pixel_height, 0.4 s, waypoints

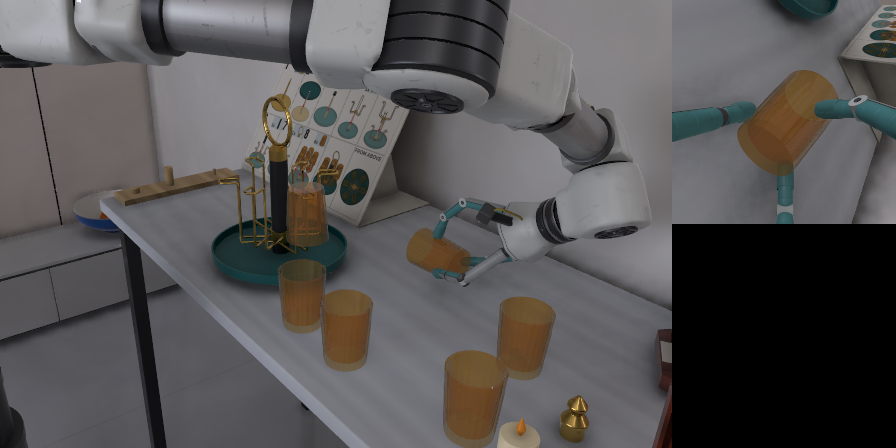R 178 444 861, -50 58 64, 50 -41 76, 57, tips 0 -33 199, 30 18 199, -31 19 199. Base. Camera 482, 0 41 91, 100 -1 0

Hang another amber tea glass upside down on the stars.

R443219098488504500479t500515497i482491496m522485494 B500500500
